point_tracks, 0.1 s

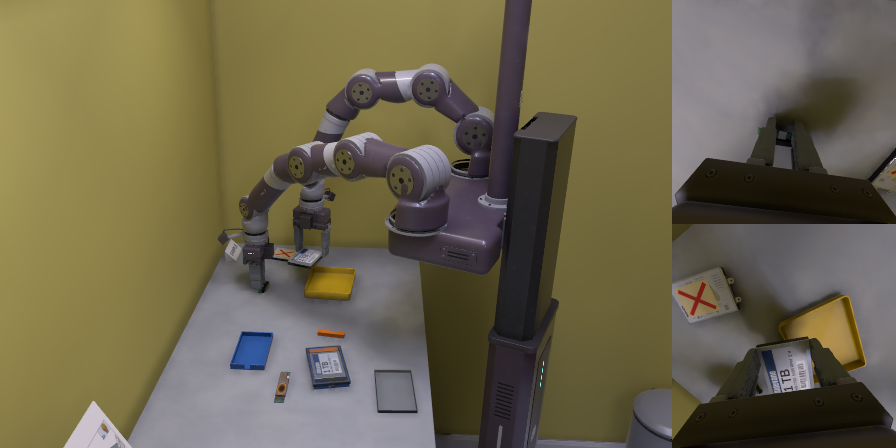R -67 70 1952, -1 92 39, 92 16 -36, 69. L -215 159 1921, 0 92 39, 18 -38 91, 24. Base. Camera 1736, 1 -92 -39
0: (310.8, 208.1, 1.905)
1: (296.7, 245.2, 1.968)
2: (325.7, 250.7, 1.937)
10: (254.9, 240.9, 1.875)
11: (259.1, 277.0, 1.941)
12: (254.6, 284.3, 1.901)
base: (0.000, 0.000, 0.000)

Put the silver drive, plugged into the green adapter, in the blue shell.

0: (310.8, 208.0, 1.905)
1: (298.3, 245.4, 1.966)
2: (324.1, 250.3, 1.938)
10: (255.1, 242.2, 1.876)
11: (259.2, 278.2, 1.943)
12: (254.8, 285.5, 1.903)
